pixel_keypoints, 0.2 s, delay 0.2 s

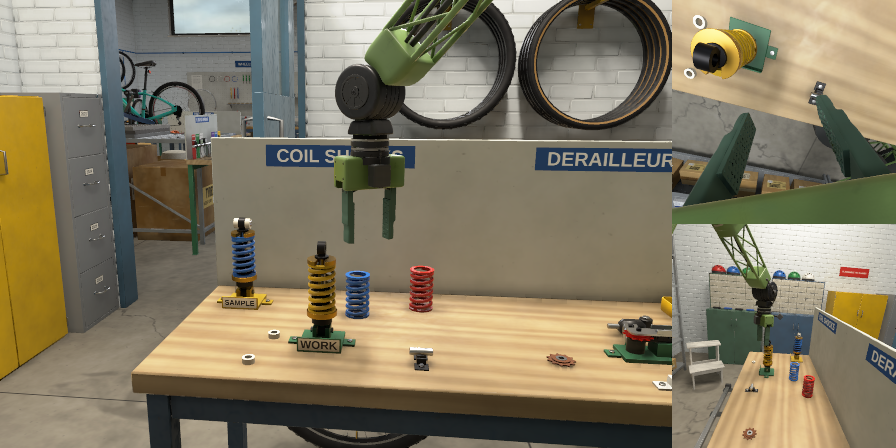R 56 23 927, 0 98 21, 91 -9 41, 64. Base. Camera 429, 0 -98 -21

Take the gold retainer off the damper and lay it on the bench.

R500400521476503533524500508 B500500500
